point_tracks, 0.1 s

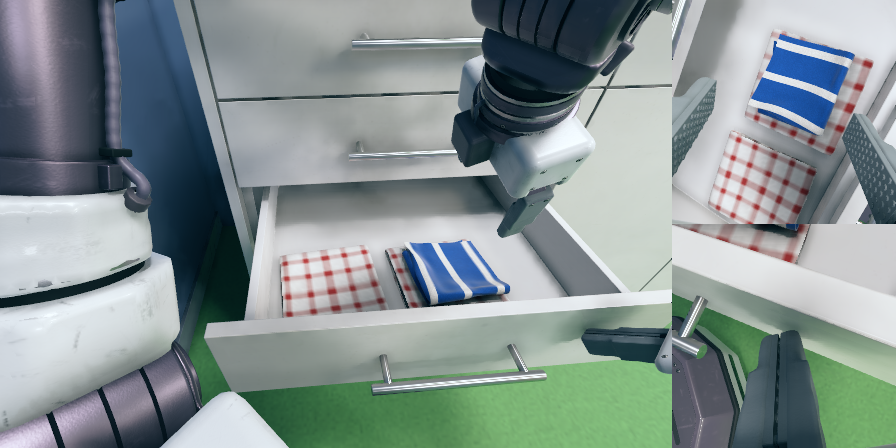R 295 140 390, -42 24 88, 77 -42 48, 0. L 169 -40 360, 24 37 90, 25 87 -43, 90. Head 40 41. Camera 415, 0 -75 -66
0: (728.8, 349.5, 0.285)
1: (577.6, 344.7, 0.386)
2: (584.3, 334.8, 0.395)
10: (516.4, 113.8, 0.253)
11: (511.9, 230.7, 0.337)
12: (466.6, 148.2, 0.384)
head: (0.703, 0.721)

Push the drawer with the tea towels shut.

0: (702.5, 331.0, 0.302)
1: (563.7, 323.4, 0.406)
2: (571.7, 314.9, 0.415)
10: (516.8, 113.9, 0.252)
11: (512.2, 230.8, 0.337)
12: (466.8, 148.3, 0.384)
head: (0.703, 0.723)
